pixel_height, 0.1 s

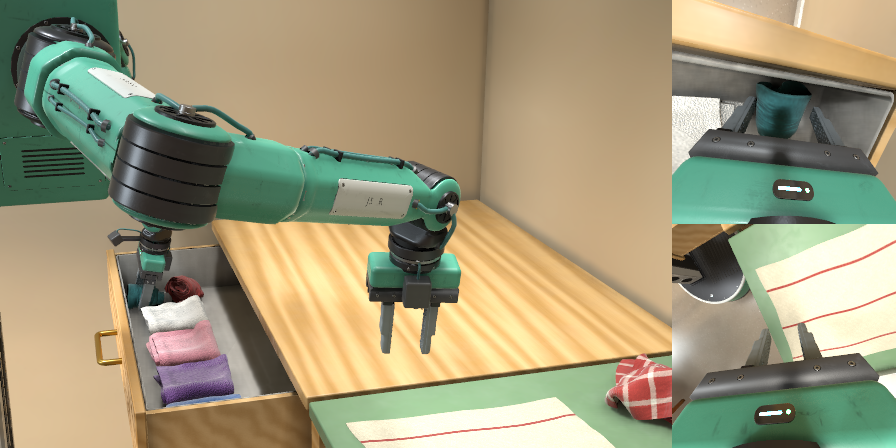R 90 525 1171, -6 99 15, 100 5 8, 40. L -439 817 2083, -28 95 12, -26 -20 95, 82. Base. Camera 846, 0 30 95, 100 0 0

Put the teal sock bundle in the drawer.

R405341321500500500500 L141294029500499500503 B500500500
